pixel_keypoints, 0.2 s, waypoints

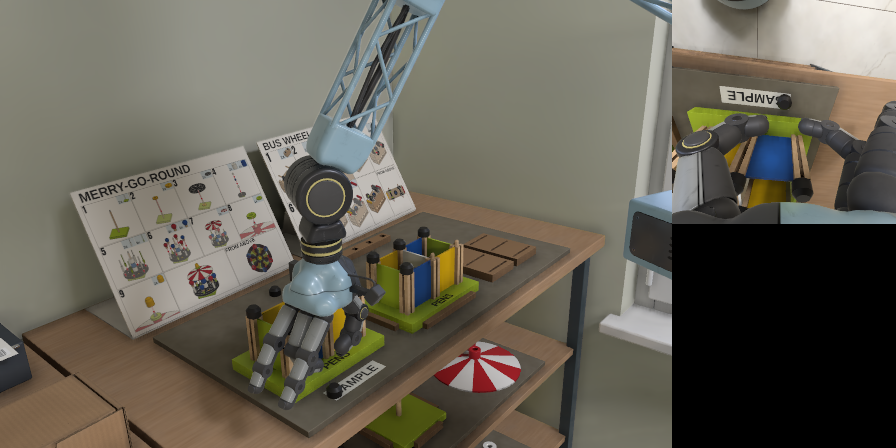R -10 209 1002, 5 93 36, -64 31 -70, 36, tips 0 -31 158, 30 125 157, 0 28 160, -30 124 157. Camera 627, -5 -93 -36

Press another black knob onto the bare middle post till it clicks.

R488612503504701505478729501t500499500i500500500m500500500r500500500
